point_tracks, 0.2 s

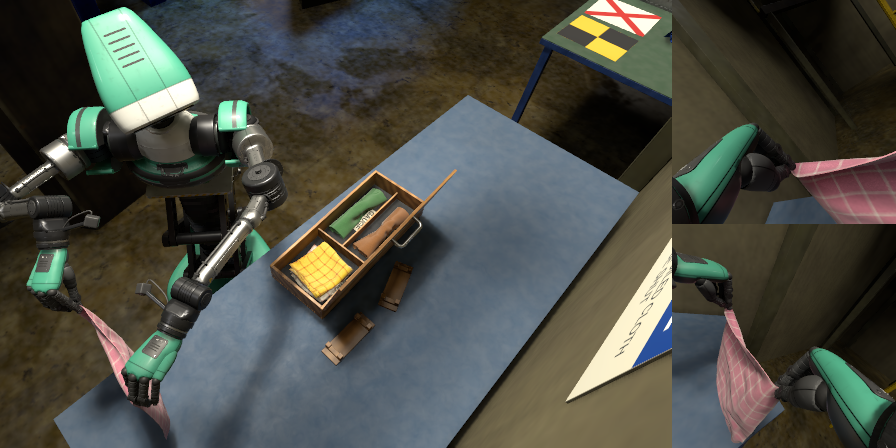R -576 180 959, 16 76 63, -15 65 -74, 0, tips 16 46 125, 22 54 127, 4 46 125, -13 47 122, -28 49 110. L -390 338 852, -26 90 36, 32 -27 91, 0, tips 13 -47 123, 23 -47 125, 4 -46 125, -12 -47 122, -27 -49 109. Base. Camera 2069, 2 -57 -82
0: (43.9, 266.5, 0.883)
1: (78.1, 300.5, 0.966)
2: (72.7, 307.6, 0.951)
3: (0.016, 0.046, 0.125)
4: (0.022, 0.054, 0.127)
5: (0.004, 0.046, 0.125)
6: (-0.013, 0.047, 0.122)
7: (-0.028, 0.049, 0.110)
10: (143.4, 346.0, 0.809)
11: (140.9, 391.2, 0.861)
12: (133.4, 397.6, 0.843)
13: (0.013, -0.047, 0.123)
14: (0.023, -0.047, 0.125)
15: (0.004, -0.046, 0.125)
16: (-0.012, -0.047, 0.122)
17: (-0.027, -0.049, 0.109)
base: (0.000, 0.000, 0.000)

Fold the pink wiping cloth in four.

0: (32.1, 276.0, 0.877)
1: (67.5, 309.4, 0.961)
2: (61.8, 316.9, 0.945)
3: (0.018, 0.068, 0.116)
4: (0.020, 0.038, 0.120)
5: (0.005, 0.041, 0.122)
10: (130.8, 357.5, 0.804)
11: (129.1, 402.4, 0.856)
12: (121.3, 409.1, 0.838)
13: (0.017, -0.061, 0.116)
14: (0.020, -0.037, 0.120)
15: (0.004, -0.041, 0.123)
16: (-0.012, -0.048, 0.122)
